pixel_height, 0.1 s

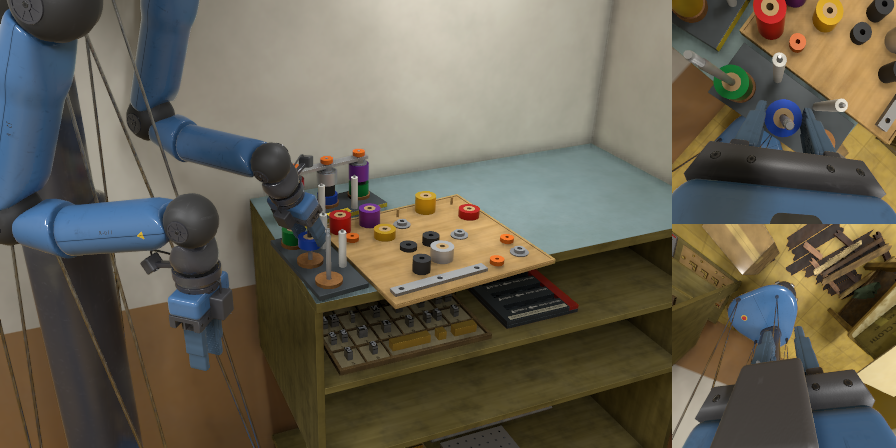R -203 684 915, 0 100 0, -35 0 -94, 30. L -62 729 1378, 29 88 38, 79 0 -62, 48. Base. Camera 808, -1 46 89, 100 1 0

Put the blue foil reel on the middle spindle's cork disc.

R205352124 L310244055500500500494 B500500500
